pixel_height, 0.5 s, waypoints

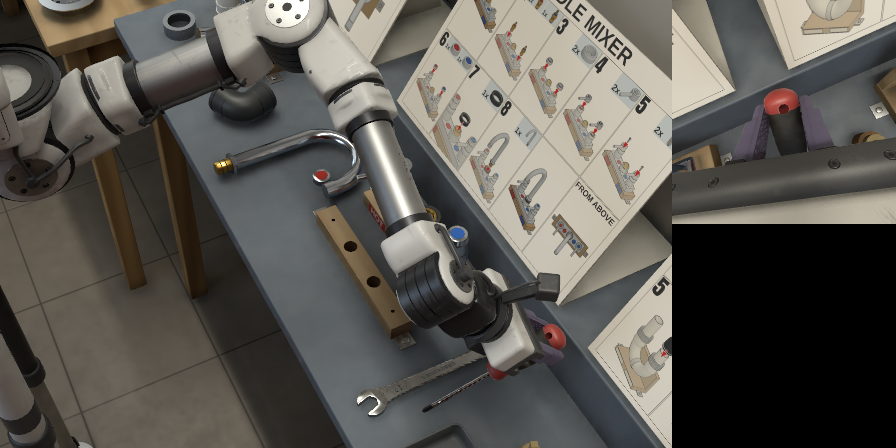R 254 986 629, 67 72 18, 25 1 -97, 33. Base. Camera 1108, 0 77 64, 100 0 0

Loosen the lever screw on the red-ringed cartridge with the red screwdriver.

R536313189520499426468 B500500500
